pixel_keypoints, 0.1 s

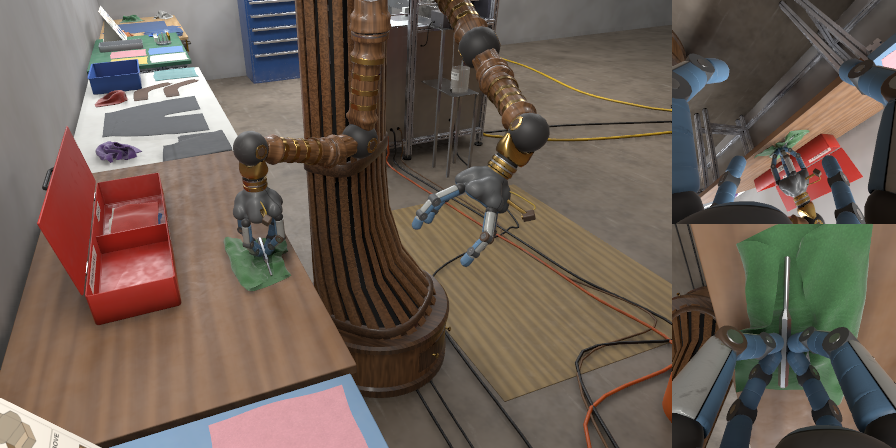R -192 64 1319, 3 86 51, -90 -19 39, 11, tips 0 -14 176, 16 3 177, 3 16 177, -14 -3 176. L 253 30 1132, -54 79 29, 29 50 -82, 160, tips 0 89 179, 90 0 179, 0 -90 179, -90 0 179. Base. Camera 1599, -3 -86 -51

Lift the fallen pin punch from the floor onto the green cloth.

R422477502430537502424536499t500506497i490497494m497490494r510503494 L642455500628550503593490498t500500500i501500499m500501500r500500499
